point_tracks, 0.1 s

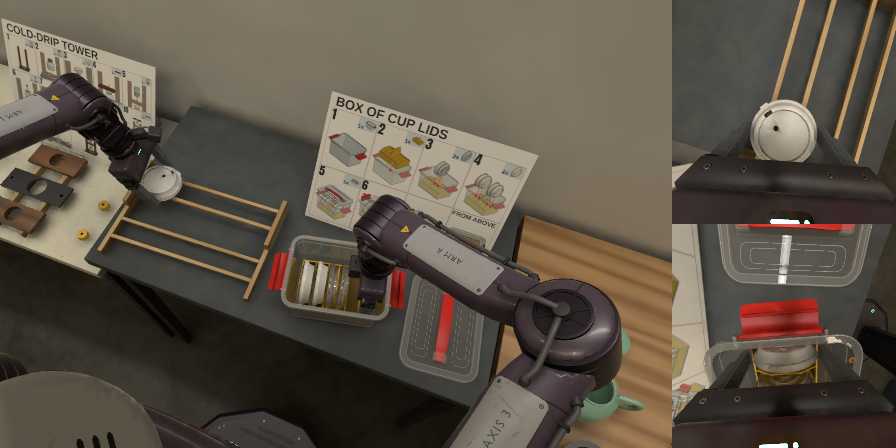R 64 129 923, -6 47 88, -13 87 -47, 97. L -398 -95 1027, 27 49 83, -11 87 -48, 93. Base. Camera 944, 6 -48 -88
0: (374.4, 263.1, 0.818)
1: (369.2, 260.2, 0.951)
2: (363.6, 314.2, 0.896)
10: (124.3, 147.5, 0.927)
11: (151.3, 202.1, 1.000)
12: (166.2, 160.6, 1.054)
base: (0.000, 0.000, 0.000)

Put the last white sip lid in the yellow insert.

0: (377.3, 254.2, 0.782)
1: (369.1, 251.3, 0.915)
2: (366.8, 307.7, 0.861)
10: (120.9, 139.0, 0.896)
11: (151.8, 195.4, 0.967)
12: (163.9, 154.4, 1.022)
